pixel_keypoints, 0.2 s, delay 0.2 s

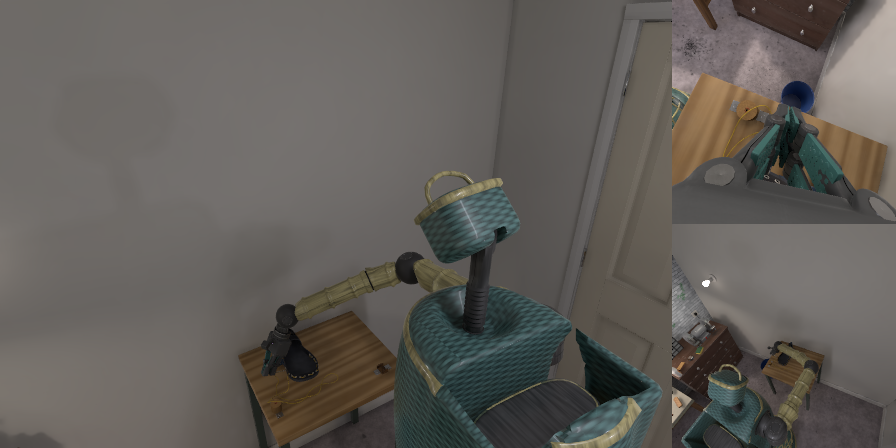R -252 550 1574, -33 93 18, -56 -34 76, 1. Camera 1313, -5 -89 -45

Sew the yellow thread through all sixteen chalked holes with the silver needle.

R442676501434719503432716498
